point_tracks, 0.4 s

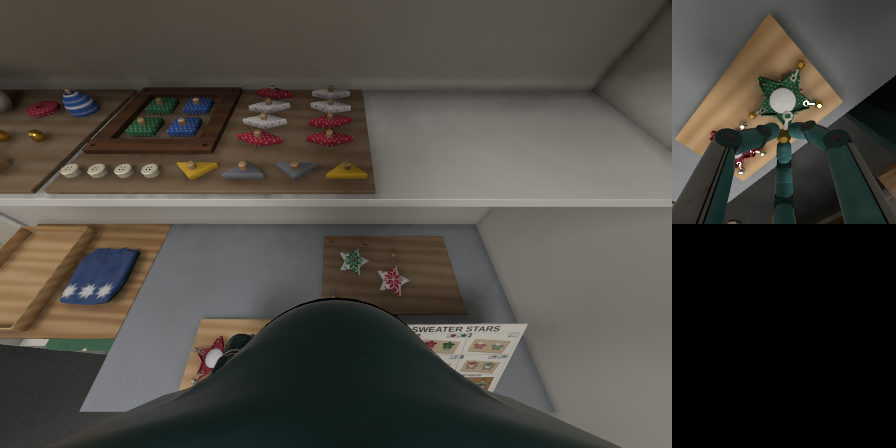R -222 379 628, 1 56 83, 26 80 -54, 13, tips 0 -15 152, 13 7 152, -13 8 152. Base. Camera 877, 0 -56 -83
0: (240.4, 355.4, 0.528)
1: (255.3, 351.6, 0.637)
2: (256.1, 365.0, 0.619)
3: (0.000, -0.015, 0.152)
4: (0.013, 0.007, 0.152)
5: (-0.013, 0.008, 0.152)
base: (0.000, 0.000, 0.000)

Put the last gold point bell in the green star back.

0: (232.4, 380.7, 0.561)
1: (246.5, 376.4, 0.665)
2: (248.9, 383.6, 0.655)
3: (0.000, -0.010, 0.150)
4: (0.010, 0.003, 0.150)
5: (-0.009, 0.003, 0.150)
